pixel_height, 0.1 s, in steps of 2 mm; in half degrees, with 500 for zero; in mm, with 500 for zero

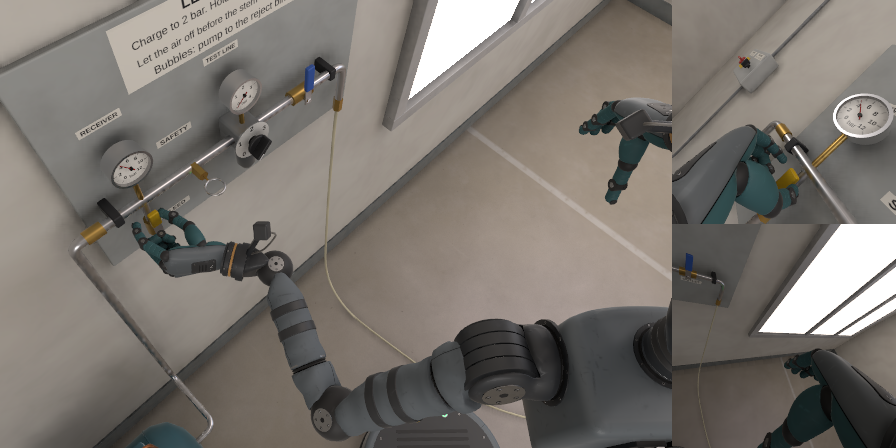R 423 540 431, 0 100 0, -2 0 100, 96, tips 15 -12 123, 21 106 124, 4 106 125, -13 107 122, -28 104 102. L -240 772 431, -71 0 70, 69 18 70, 17, tips 15 -26 124, 15 -73 125, 6 -44 74, -10 -40 66, -21 -39 60. Camera 1866, 8 87 49, 100 -9 0

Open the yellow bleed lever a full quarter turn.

R599160663500500500500 L163231546499499500483t502481494i501501500m500500500r500500500l500500500
